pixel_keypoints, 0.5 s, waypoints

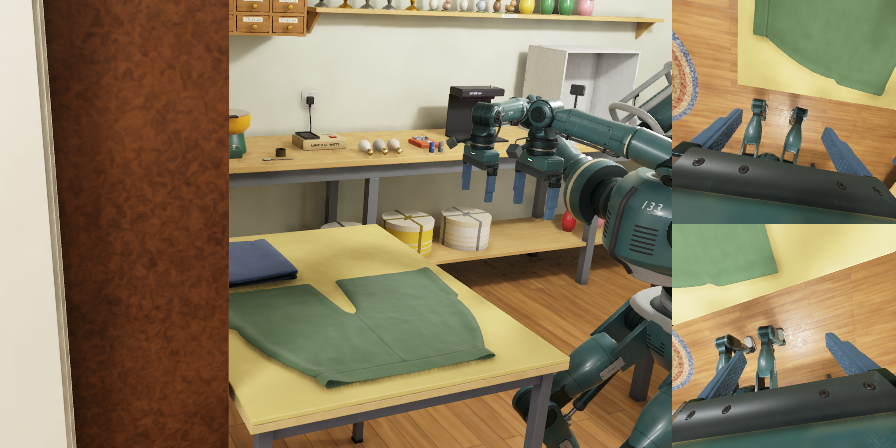R 381 -88 1989, -5 95 32, -34 -31 89, 110. L 439 -40 1637, -5 95 32, -34 -32 89, 110. Base. Camera 1554, 5 -95 -32

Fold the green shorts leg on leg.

R644385500 L702394500679460500712485500 B512417548
